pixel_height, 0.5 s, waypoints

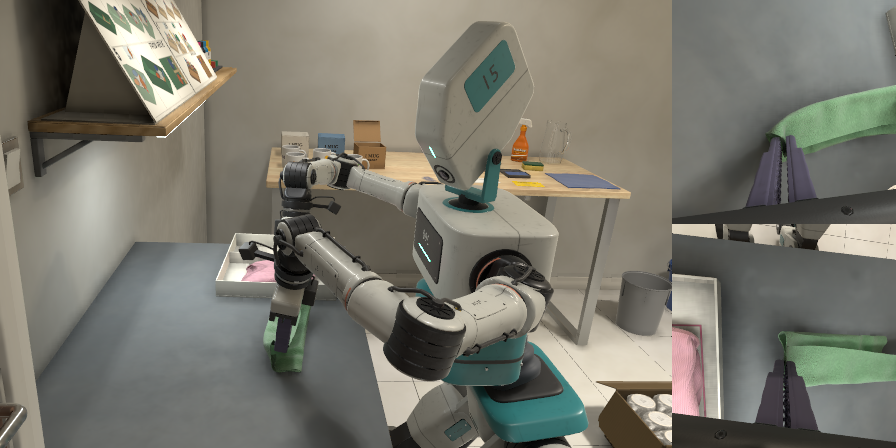R -72 571 1163, -3 96 -29, -7 -29 -95, 3. L -71 571 943, -11 95 30, 11 -28 95, 8. Base. Camera 632, 2 33 94, 100 -5 0

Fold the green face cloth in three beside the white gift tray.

R290291058499500500501 L281343057500500499497
